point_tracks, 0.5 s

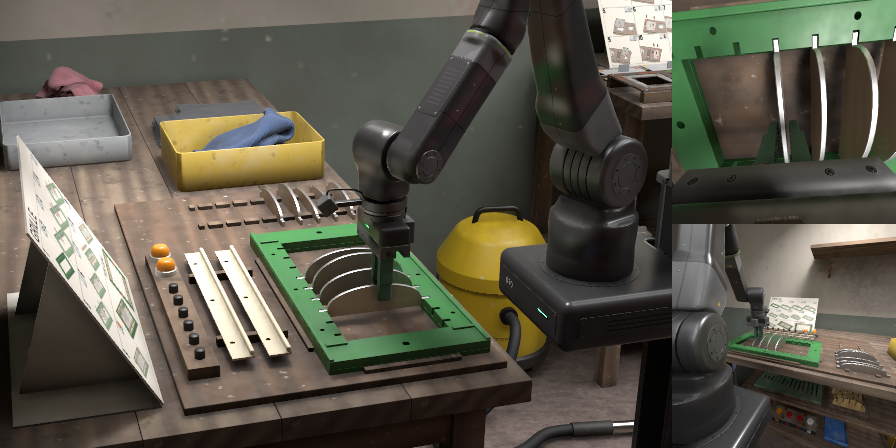R 70 100 1702, 0 93 36, -29 -35 89, 12. Base. Camera 1625, 0 -93 -36
0: (382.3, 214.9, 1.658)
1: (384.3, 293.0, 1.688)
2: (377.4, 284.5, 1.716)
base: (0.000, 0.000, 0.000)

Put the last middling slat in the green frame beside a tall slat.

0: (380.3, 184.9, 1.651)
1: (383.4, 265.3, 1.675)
2: (374.5, 254.4, 1.714)
